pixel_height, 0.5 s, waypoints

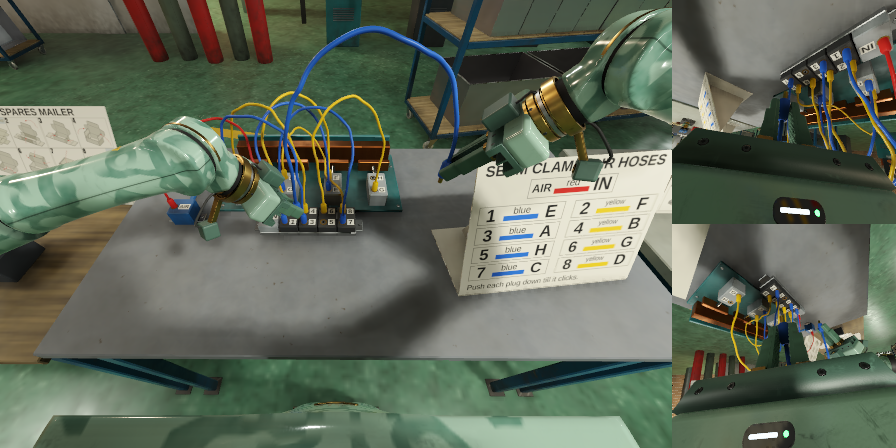R 181 264 322, -53 81 24, -41 0 -91, 14. L -81 363 325, 47 81 34, -57 -1 82, 14. Base. Head 0 52. Camera 572, 0 78 62, 100 0 0

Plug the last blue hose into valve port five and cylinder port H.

R450167307500500500486 L292207209500500500486 B512494510 E496499
